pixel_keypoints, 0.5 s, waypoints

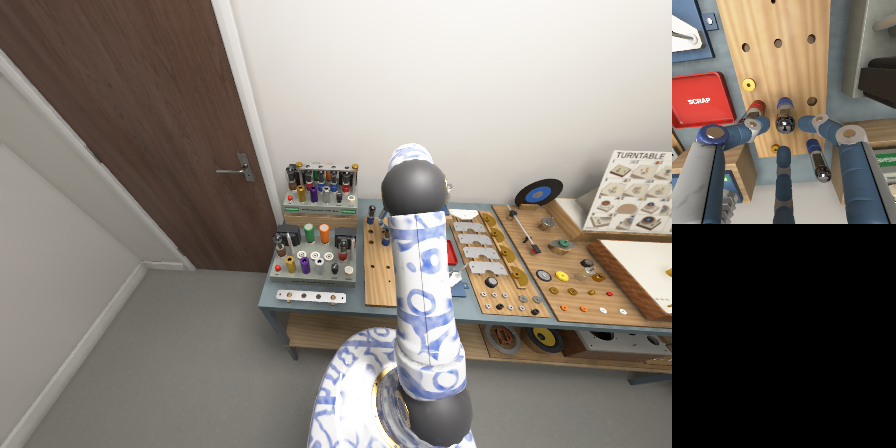R 203 -1 819, 0 68 74, -77 -47 44, 38, tips 0 -27 146, 23 14 146, -24 13 147. Base. Head 3 48. Camera 1613, 0 -67 -74

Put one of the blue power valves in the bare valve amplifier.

R560462511559503514548494508t500500500i500500500m501500500 B500500500
